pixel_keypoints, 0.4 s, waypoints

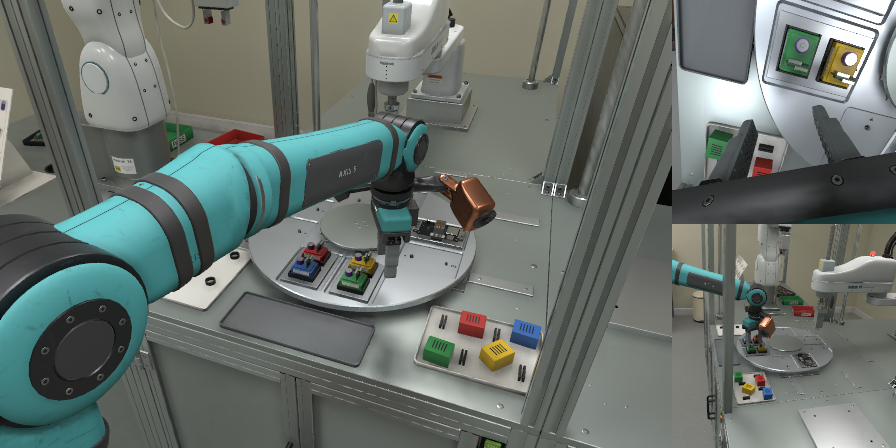R 90 63 885, -1 84 54, -11 -54 84, 58. Base. Camera 647, 0 -84 -54

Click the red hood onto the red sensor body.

R612504478621604492587576467 B500500500
